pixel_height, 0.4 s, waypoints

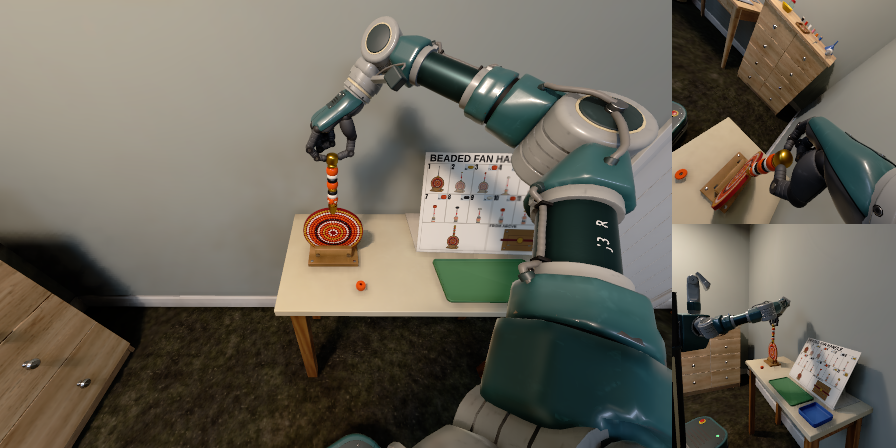R -10 238 473, 0 100 0, -98 0 -21, 12, tips 19 28 107, 18 65 108, 6 45 63, -10 43 56, -22 42 51. Base. Head -25 42. Camera 554, 0 67 74, 100 0 0

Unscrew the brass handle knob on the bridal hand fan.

R330161314499403500488t500507496i501492496m500499501r500501500l501499501 B500500500 E501500
